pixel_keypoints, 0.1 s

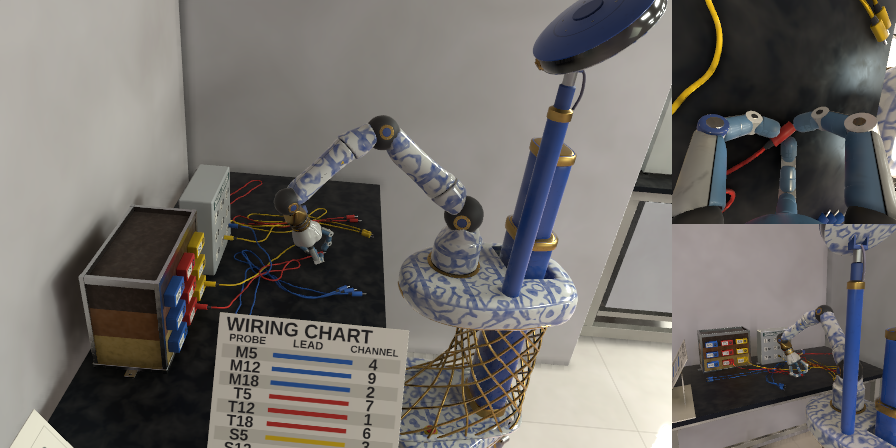R -50 93 1797, 33 61 72, 87 10 -48, 18, tips 0 -14 128, 19 10 132, -10 12 129. Base. Camera 990, 7 -86 -50

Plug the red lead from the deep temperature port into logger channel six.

R468511501477545503489547500t500493504i499500500m492502503 B500500500
